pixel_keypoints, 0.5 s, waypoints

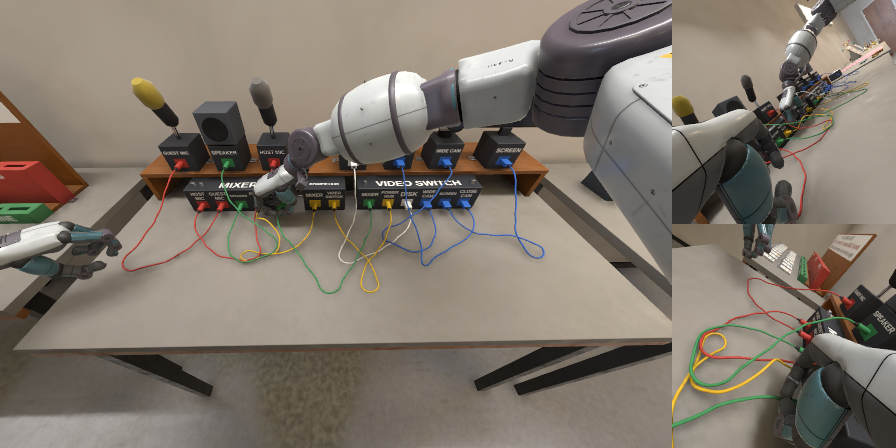R -174 -28 674, 0 68 73, -99 -11 10, 0, tips 24 46 133, 28 66 135, 9 55 82. L -511 80 509, 39 39 83, -68 74 -2, 9, tips 24 -38 133, 26 -79 135, 8 -54 93. Base. Head 0 45. Camera 483, 0 -71 -71

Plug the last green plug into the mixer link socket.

R432435502447482507437480510t500503499i501497498m500499504 L196526500271560500281542500t500500500i500500500m500501500 B500500500 E501499
